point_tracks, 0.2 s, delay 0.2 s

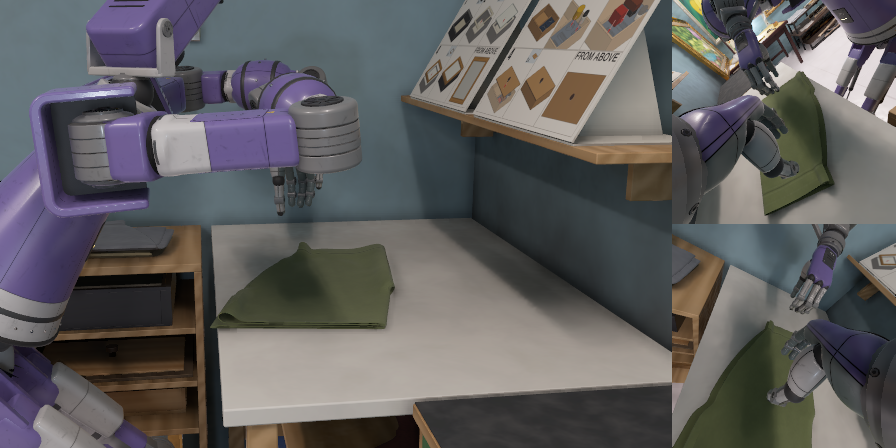R -88 -38 1519, 0 97 22, 28 -22 94, 61, tips 15 9 124, 21 85 125, 4 85 125, -12 85 122. L -63 -88 1726, 0 98 18, -2 -18 98, 49, tips 15 -15 124, 21 -79 125, 4 -78 125, -12 -79 122. Base. Camera 463, 1 -98 -22
0: (286.4, 137.7, 1.492)
1: (279.6, 207.0, 1.481)
2: (294.2, 198.5, 1.557)
3: (0.015, 0.009, 0.124)
4: (0.021, 0.085, 0.125)
5: (0.004, 0.085, 0.125)
6: (-0.012, 0.085, 0.122)
10: (304.6, 123.5, 1.704)
11: (305.0, 178.9, 1.760)
12: (304.5, 183.3, 1.692)
13: (0.015, -0.015, 0.124)
14: (0.021, -0.079, 0.125)
15: (0.004, -0.078, 0.125)
16: (-0.012, -0.079, 0.122)
base: (0.000, 0.000, 0.000)

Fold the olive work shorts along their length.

0: (289.2, 141.0, 1.519)
1: (284.1, 208.2, 1.514)
2: (295.2, 201.7, 1.575)
3: (0.016, 0.023, 0.123)
4: (0.021, 0.076, 0.125)
5: (0.004, 0.079, 0.125)
6: (-0.012, 0.079, 0.122)
10: (318.8, 129.5, 1.713)
11: (318.6, 184.7, 1.768)
12: (318.8, 189.0, 1.701)
14: (0.021, -0.078, 0.126)
15: (0.004, -0.079, 0.125)
